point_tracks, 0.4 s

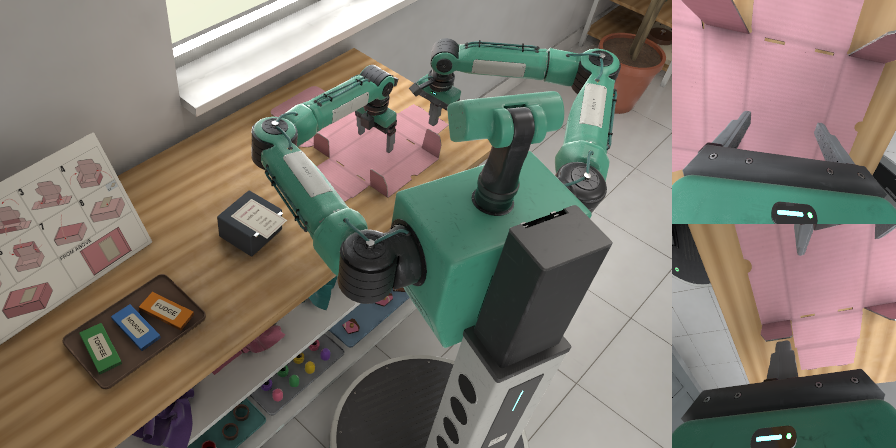R 271 -288 1887, -4 67 75, -73 -53 43, 0. L 111 -239 1904, 4 59 80, 73 53 -43, 94. Base. Camera 1293, 5 -67 -74
0: (439.1, 83.9, 1.797)
1: (435.5, 120.9, 1.883)
2: (429.7, 117.6, 1.891)
10: (374.8, 106.6, 1.808)
11: (390.2, 147.7, 1.880)
12: (359.3, 128.3, 1.929)
base: (0.000, 0.000, 0.000)

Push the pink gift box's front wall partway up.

0: (453.8, 105.6, 1.800)
1: (449.8, 141.9, 1.884)
2: (444.0, 138.5, 1.893)
10: (374.3, 114.1, 1.827)
11: (389.7, 154.5, 1.899)
12: (359.2, 135.1, 1.948)
